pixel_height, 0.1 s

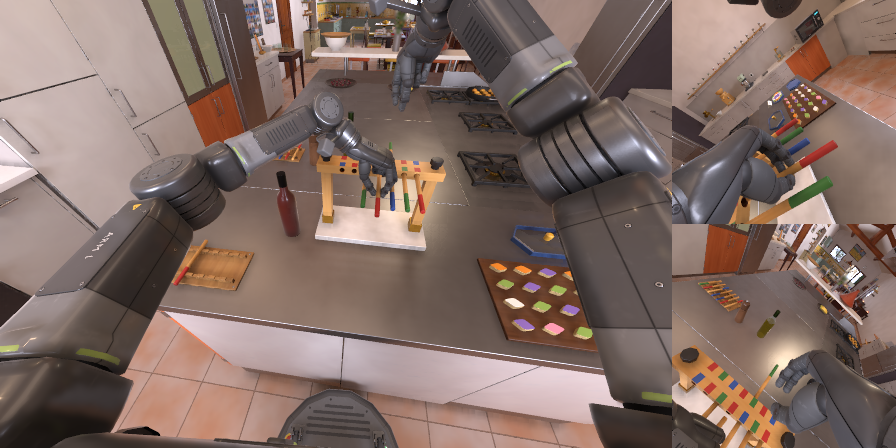R 152 171 571, 0 100 0, 1 0 100, 20, tips 15 29 124, 24 64 125, 7 65 126, -10 40 66, -21 39 60. L 107 344 459, 19 98 -2, -97 19 14, 7, tips 15 -35 124, 24 -57 125, 6 -58 125, -10 -43 56, -22 -42 51. Base. Head 4 45. Camera 605, 0 71 70, 100 0 0

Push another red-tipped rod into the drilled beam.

R400101434500500500499t500500500i500500500m500500500r500500500l500499500 L377189262499499500493t501486495i499507497m500506497r500500500l501501501 B500500500 E499500
